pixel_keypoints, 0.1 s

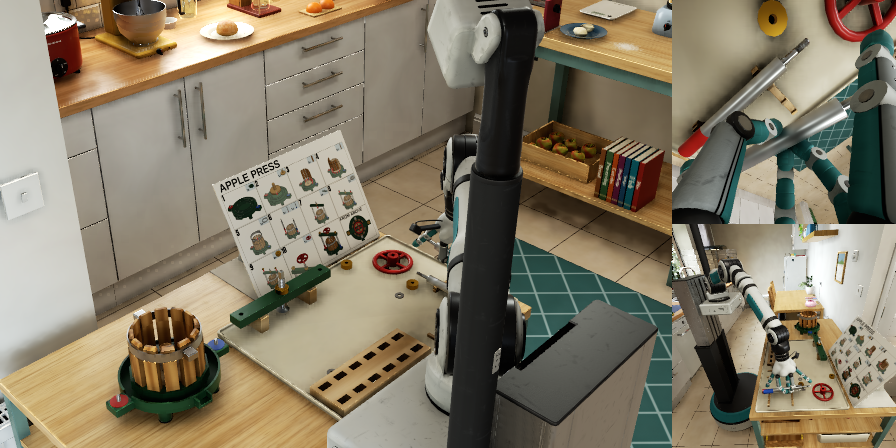R 287 81 2099, 8 70 71, 73 -52 44, 15, tips 0 -16 146, 101 -33 139, 8 13 145, -8 13 145, -99 -32 141. Base. Camera 1251, 0 -85 -52

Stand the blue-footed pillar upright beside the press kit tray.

R611496487605542496611535492t500523485i500500500m493482489r508483489l499500500 B500500500
